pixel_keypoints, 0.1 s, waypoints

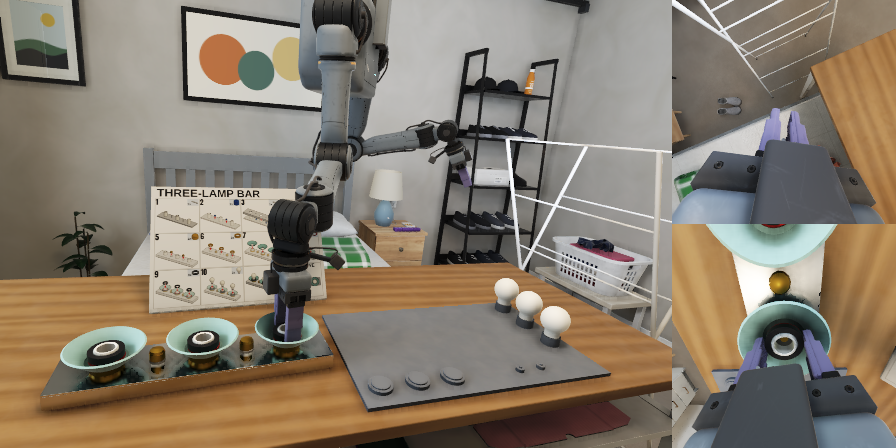R -93 195 719, -8 96 25, -43 -26 86, 53. L 492 -156 1421, 42 87 24, -29 38 -88, 14. Base. Camera 446, 8 -96 -26

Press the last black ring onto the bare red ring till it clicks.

R455563499458666496445635503 L618393500 B500500500
